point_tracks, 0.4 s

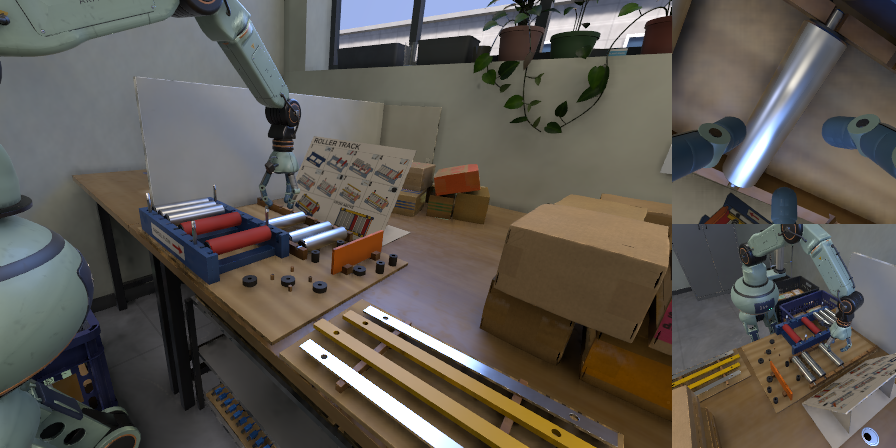R -160 -67 929, -7 94 33, -73 -27 62, 55, tips 0 -35 147, 31 18 147, -31 18 147. Base. Camera 1108, 6 -94 -34
0: (281.8, 160.0, 0.890)
1: (289.4, 203.4, 0.906)
2: (273.7, 197.7, 0.953)
3: (0.000, -0.035, 0.147)
4: (0.031, 0.018, 0.147)
5: (-0.031, 0.018, 0.147)
base: (0.000, 0.000, 0.000)

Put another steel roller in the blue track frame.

0: (281.3, 163.9, 0.892)
1: (289.1, 207.0, 0.909)
2: (273.5, 201.2, 0.956)
5: (-0.030, 0.018, 0.147)
